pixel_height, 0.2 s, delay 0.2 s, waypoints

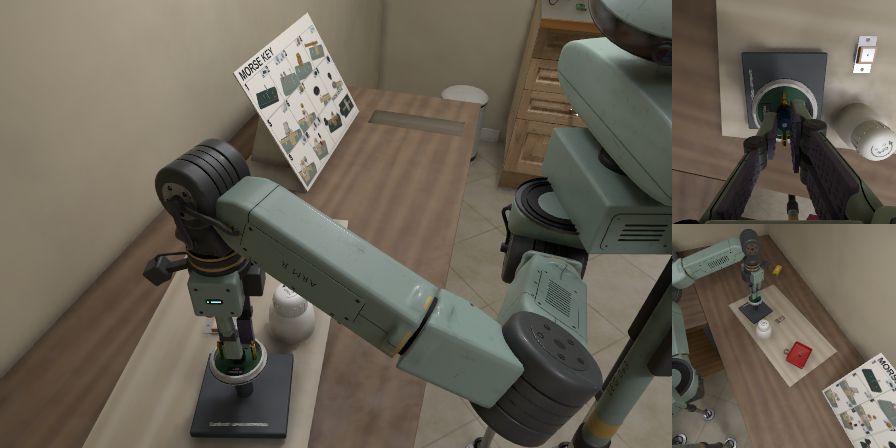R -129 523 402, 0 100 0, 2 0 100, 12. Base. Camera 664, 0 63 77, 100 0 0

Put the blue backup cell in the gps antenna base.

R235345129500500500488 B500500500
